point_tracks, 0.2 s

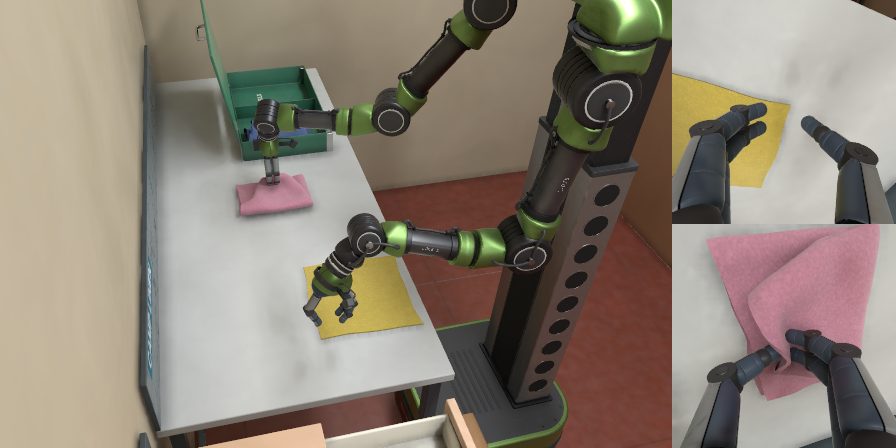R -194 -134 1874, 4 88 48, 19 47 -86, 0, tips 0 -6 141, 12 10 144, -12 10 145. L -15 211 1398, -5 77 63, -92 21 -34, 37, tips 0 28 146, 12 -27 147, -12 -27 147. Base. Camera 1953, 1 -76 -65
0: (267.8, 141.7, 1.816)
1: (270.9, 177.5, 1.883)
2: (271.6, 180.1, 1.865)
3: (0.000, -0.006, 0.141)
4: (0.012, 0.010, 0.144)
5: (-0.012, 0.010, 0.145)
10: (331.2, 278.1, 1.323)
11: (316.9, 319.5, 1.389)
12: (340.1, 312.7, 1.408)
13: (0.000, 0.028, 0.146)
14: (0.012, -0.027, 0.147)
15: (-0.012, -0.027, 0.147)
base: (0.000, 0.000, 0.000)

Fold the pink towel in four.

0: (268.0, 143.7, 1.829)
1: (271.0, 179.1, 1.895)
2: (271.7, 181.8, 1.878)
3: (0.000, 0.015, 0.128)
4: (0.012, -0.010, 0.134)
5: (-0.012, -0.009, 0.135)
10: (331.3, 278.2, 1.323)
11: (316.9, 319.5, 1.389)
12: (340.1, 312.8, 1.408)
15: (-0.012, -0.026, 0.147)
